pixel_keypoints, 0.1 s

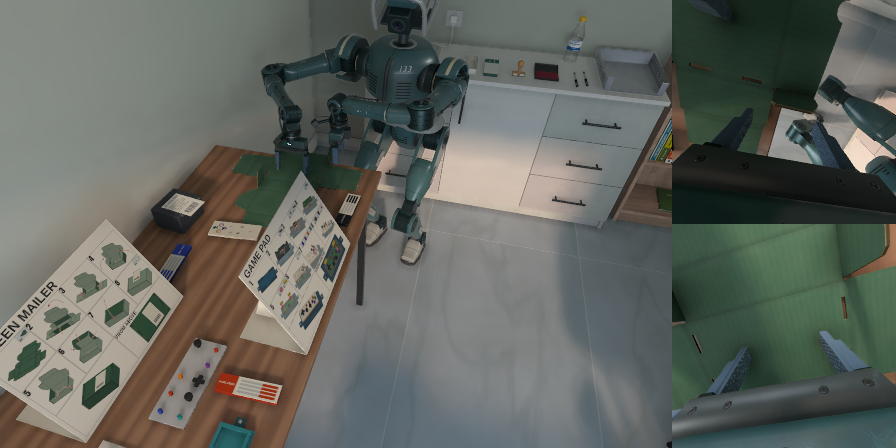R -165 -208 1743, -4 84 54, -96 -18 21, 94. L 10 -265 1759, 1 73 68, 24 -66 71, 82. Base. Camera 1048, -1 -73 -68

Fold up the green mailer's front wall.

R456378506472425507440417507 L499354502503384502495406502 B500500500
